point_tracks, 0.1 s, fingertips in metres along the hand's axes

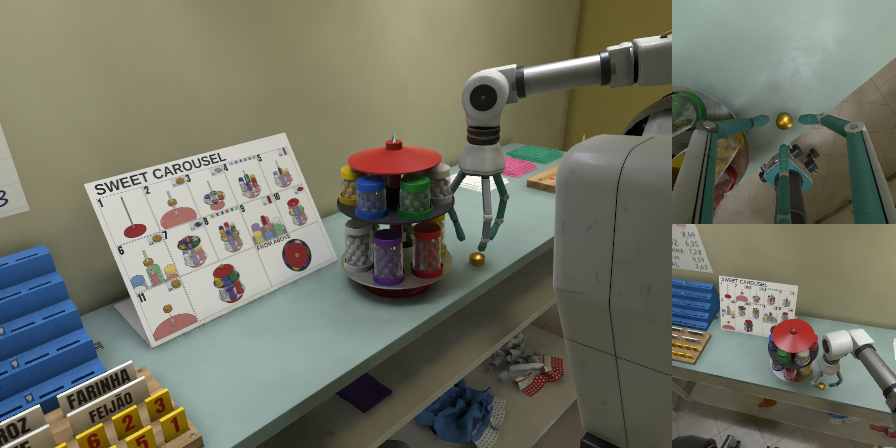R 289 30 1029, 7 91 41, 85 16 -50, 52, tips 0 -32 199, 28 16 200, -28 16 199. Base. Camera 527, -6 -91 -41
0: (479.7, 182.1, 0.980)
1: (459.8, 234.7, 1.047)
2: (494.6, 240.8, 1.011)
3 thumb: (0.000, -0.032, 0.199)
4 index: (0.028, 0.016, 0.200)
5 middle: (-0.028, 0.016, 0.199)
base: (0.000, 0.000, 0.000)

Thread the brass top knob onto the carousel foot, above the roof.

0: (480.2, 188.1, 0.984)
1: (459.9, 239.9, 1.051)
2: (494.8, 246.4, 1.015)
4 index: (0.028, 0.017, 0.200)
